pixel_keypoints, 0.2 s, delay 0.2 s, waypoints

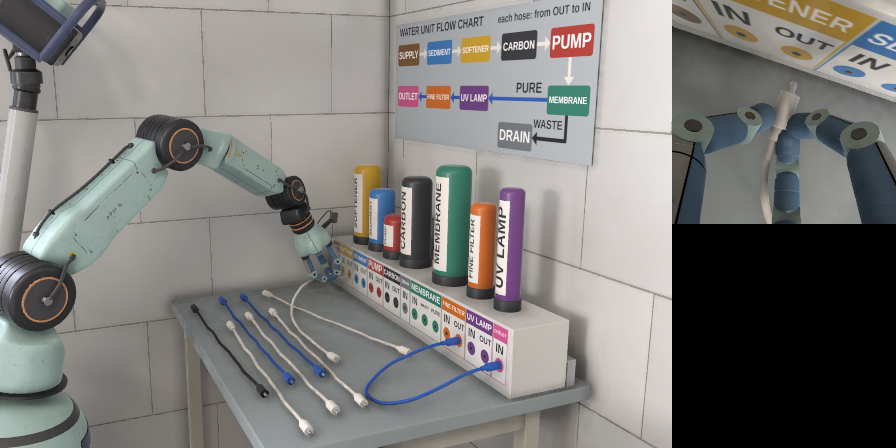R -14 128 1719, 42 80 43, 24 36 -90, 6, tips 0 -15 145, 4 8 144, -6 7 142. Base. Camera 523, 0 -98 -20

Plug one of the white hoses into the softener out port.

R476518502494570505498579500t500524486i477481478m521485482 B500500500
